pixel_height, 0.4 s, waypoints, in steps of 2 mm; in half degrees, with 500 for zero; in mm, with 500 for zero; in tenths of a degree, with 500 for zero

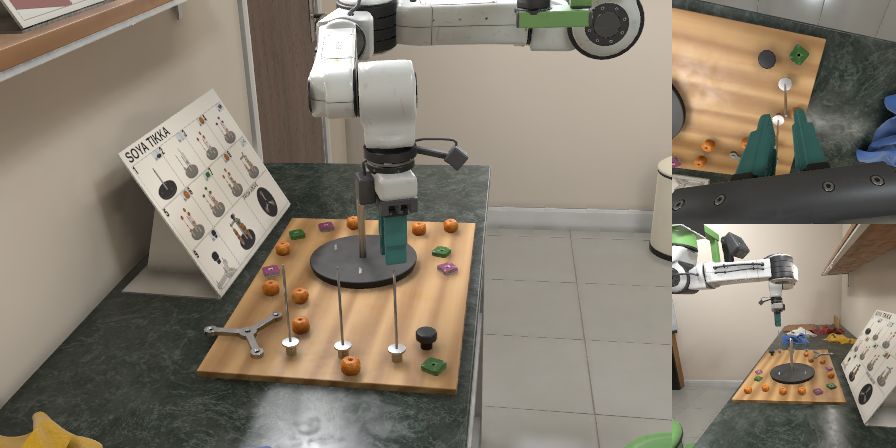R 50 483 988, 0 100 0, 16 0 -99, 22. Base. Camera 1494, -2 41 91, 100 6 0

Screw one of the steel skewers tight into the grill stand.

R394295470500499500500 B500500500
